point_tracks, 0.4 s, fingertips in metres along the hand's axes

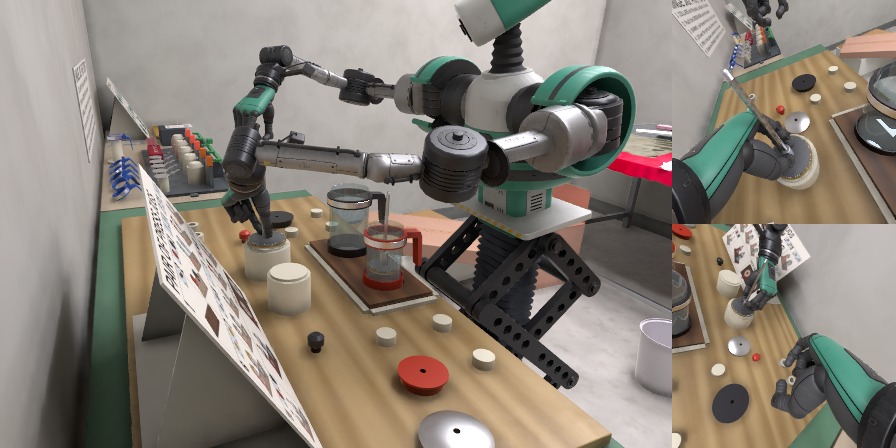R -180 -184 1142, -1 93 36, -45 32 -84, 11, tips 18 28 107, 17 66 108, 7 43 74, -10 40 66, -21 39 59. L -139 9 954, 26 84 49, 50 32 -81, 8, tips 15 -35 124, 24 -57 125, 7 -59 125, -10 -43 56, -22 -42 51. Base. Camera 466, 1 -93 -36
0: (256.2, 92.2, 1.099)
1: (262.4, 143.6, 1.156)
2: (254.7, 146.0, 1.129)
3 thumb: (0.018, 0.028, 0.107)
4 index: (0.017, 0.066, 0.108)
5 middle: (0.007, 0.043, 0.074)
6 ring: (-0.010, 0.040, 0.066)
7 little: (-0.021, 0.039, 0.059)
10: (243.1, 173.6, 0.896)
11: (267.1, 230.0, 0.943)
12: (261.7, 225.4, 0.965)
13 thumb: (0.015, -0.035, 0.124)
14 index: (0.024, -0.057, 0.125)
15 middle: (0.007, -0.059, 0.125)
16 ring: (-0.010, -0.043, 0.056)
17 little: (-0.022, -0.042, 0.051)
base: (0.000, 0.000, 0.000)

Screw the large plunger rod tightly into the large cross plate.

0: (255.9, 92.4, 1.099)
1: (262.2, 143.7, 1.156)
2: (254.3, 146.2, 1.129)
3 thumb: (0.017, 0.028, 0.106)
4 index: (0.018, 0.066, 0.107)
10: (248.1, 172.3, 0.884)
11: (268.5, 226.3, 0.947)
12: (261.2, 224.0, 0.958)
13 thumb: (0.015, -0.047, 0.120)
14 index: (0.022, -0.050, 0.122)
15 middle: (0.006, -0.053, 0.123)
16 ring: (-0.010, -0.042, 0.056)
